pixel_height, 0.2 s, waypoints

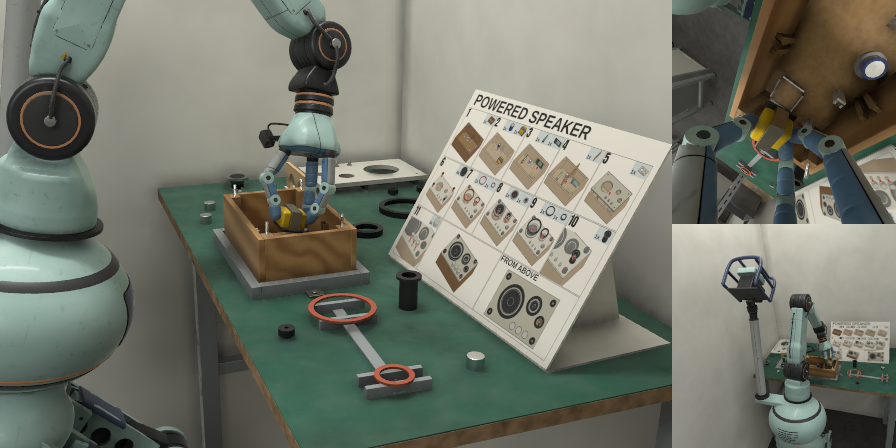R -49 379 1173, -10 93 -36, 92 23 33, 25, tips 0 -40 148, 7 8 147, -8 8 147. Base. Camera 481, 0 32 95, 100 0 0

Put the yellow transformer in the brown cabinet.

R302232071499500500485t500523493i494484493m506485493 B500500500
